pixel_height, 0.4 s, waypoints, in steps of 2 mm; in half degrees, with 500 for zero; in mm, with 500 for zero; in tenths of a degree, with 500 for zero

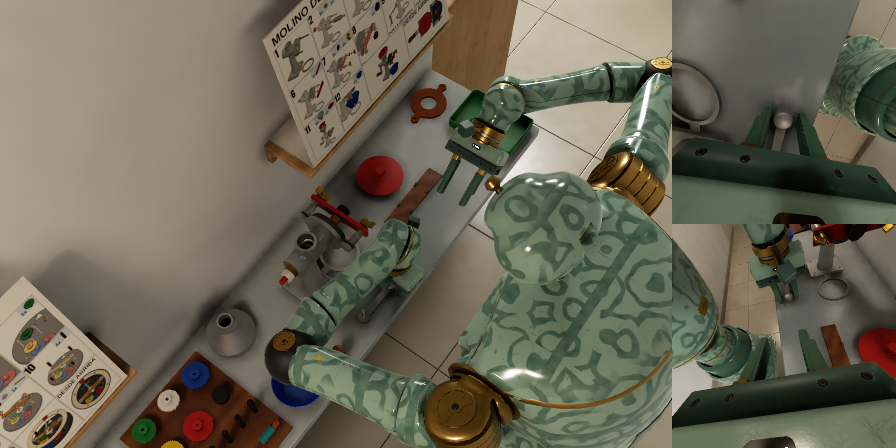R 143 1381 802, -48 61 -62, -79 0 61, 41. L 13 1501 662, -7 100 6, 77 9 -64, 35. Base. Camera 2315, -6 88 47, 100 7 0

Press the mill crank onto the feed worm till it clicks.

R452193467 L390283408500500500465 B500500500
